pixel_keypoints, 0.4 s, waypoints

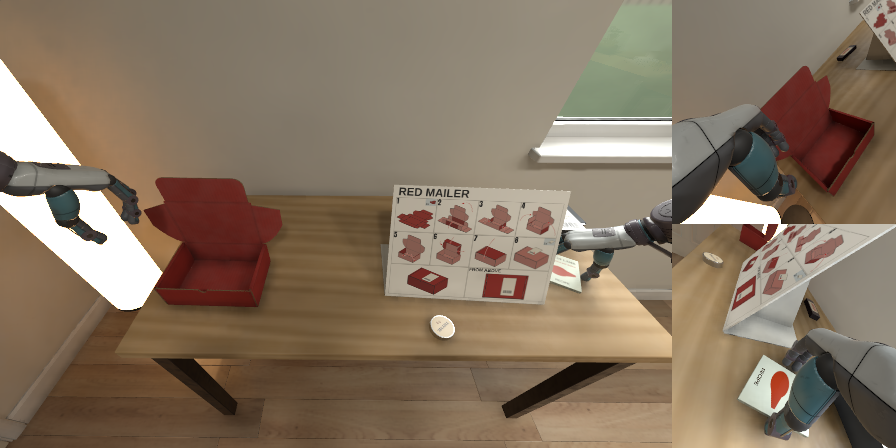R 664 127 758, -1 72 69, -86 -35 36, 94, tips 21 1 153, 30 114 155, 6 115 154. L -457 3 533, 1 73 69, -42 63 -66, 43, tips 21 -26 153, 30 -89 154, 6 -90 154. Base. Head 0 43. Camera 1411, 0 -73 -68

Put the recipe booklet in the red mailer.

R753519496745572500706552492t500509500i500488500m500489500 L238426500261517496294486503t500499500i500500500 B500500500 E500500
